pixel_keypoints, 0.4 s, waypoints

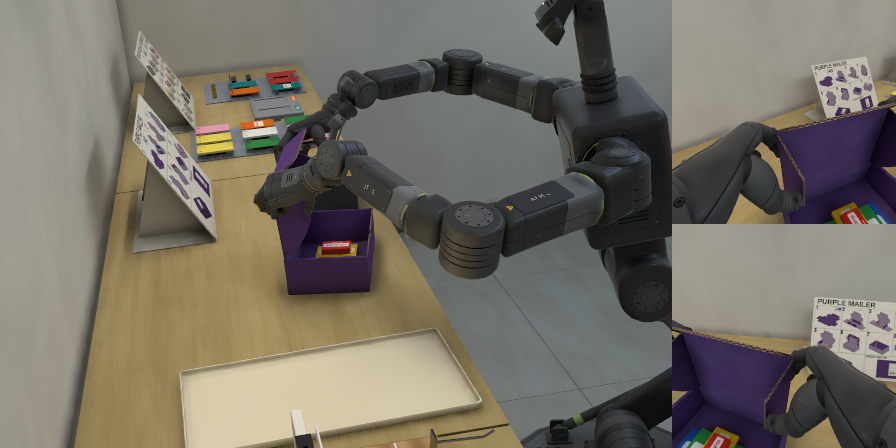R -78 -120 2014, -11 97 -20, -99 -10 4, 58, tips 14 8 124, 24 84 126, 6 78 125, -10 40 66, -22 39 60. L -96 -33 1814, -2 53 85, 99 10 -4, 56, tips 13 -6 124, 23 -78 126, 6 -76 125, -10 -40 66, -21 -40 60. Base. Camera 1643, -8 -92 -38

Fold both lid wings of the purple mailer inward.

R469336497473417497452414497t503523498i499489499m500492498r500500496l502500496 L449417504464472504436469503t503481499i500508499m500508498r500500497l500500497 B500500500
